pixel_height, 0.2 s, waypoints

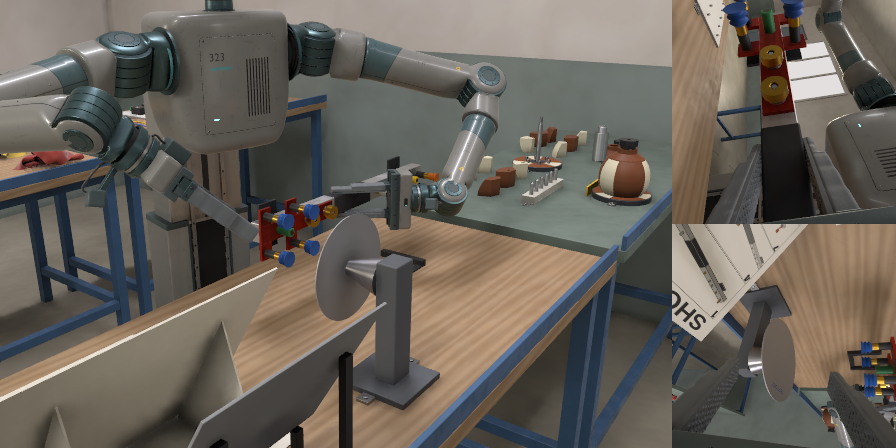R -154 346 987, 68 66 31, -44 3 90, 100. L -2 464 1449, -99 0 -14, 0 -100 1, 43. Base. Camera 648, 0 33 94, 100 1 0

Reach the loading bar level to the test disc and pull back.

R235221303500500500500 L375196185501499500490 B500500500
